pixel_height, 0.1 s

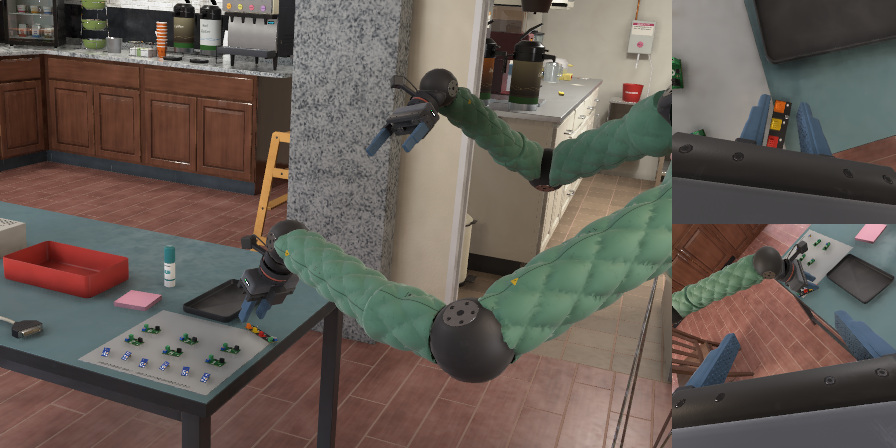R 134 303 1631, -54 58 -61, -58 26 77, 110. L -136 632 1454, -35 87 34, 77 6 64, 32. Camera 667, 2 28 96, 100 -6 0

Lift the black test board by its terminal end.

R389147364 L252314031500500500500
